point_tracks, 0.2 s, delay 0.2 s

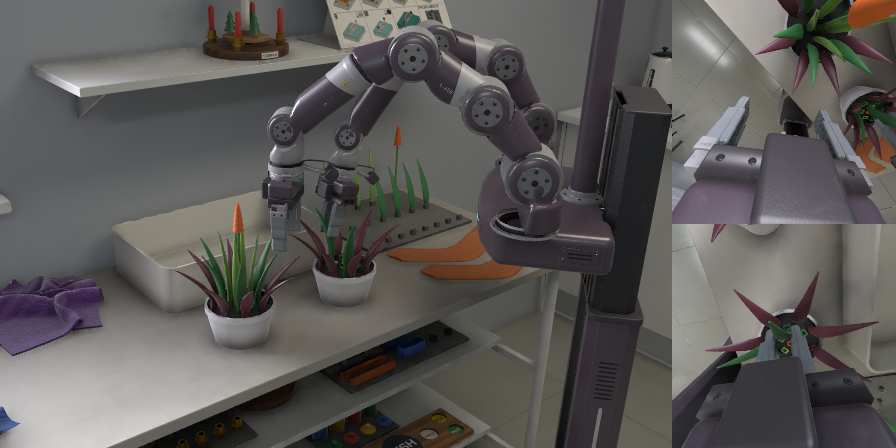R -16 12 1851, -20 95 25, -62 -33 71, 22. L -99 22 1591, -2 92 39, 20 -37 90, 94. Base. Camera 922, 2 -92 -39
0: (338.5, 178.7, 1.820)
1: (333.6, 231.3, 1.836)
2: (322.5, 225.3, 1.866)
10: (285.4, 177.1, 1.544)
11: (292.7, 223.1, 1.642)
12: (277.8, 245.2, 1.539)
base: (0.000, 0.000, 0.000)

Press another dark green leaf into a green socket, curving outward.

0: (338.2, 189.4, 1.832)
1: (330.3, 239.9, 1.855)
2: (325.0, 236.9, 1.870)
10: (285.3, 177.1, 1.545)
11: (292.6, 223.1, 1.643)
12: (277.8, 245.2, 1.539)
